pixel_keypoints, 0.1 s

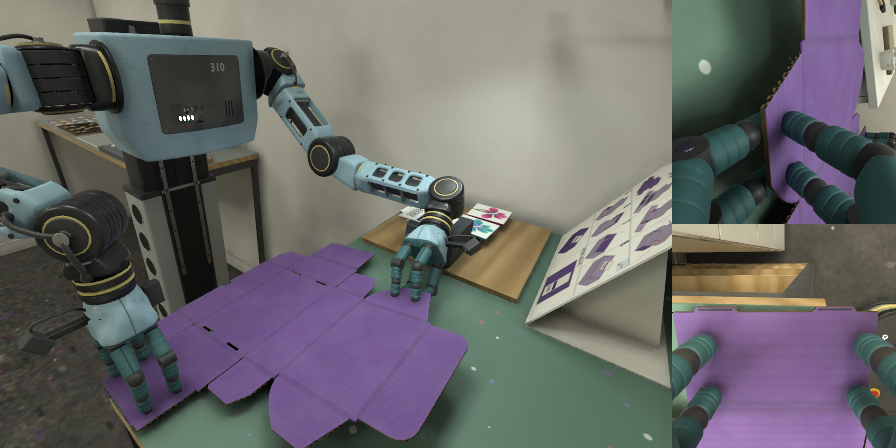R -261 205 454, 8 93 37, -77 -17 61, 81, tips 19 -48 131, 19 50 131, -19 49 131, -19 -49 131. L 122 119 572, -45 77 -44, -48 -63 -61, 0, tips 19 5 129, 19 -9 131, -19 -7 130, -19 8 130. Base. Camera 416, 3 -89 -45

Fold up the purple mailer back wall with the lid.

R280616506325754502293701508t500500500i500499500m500499501r500501500 L592519504568596504572605504t500488494i500522488m500519489r500480488 B500500500
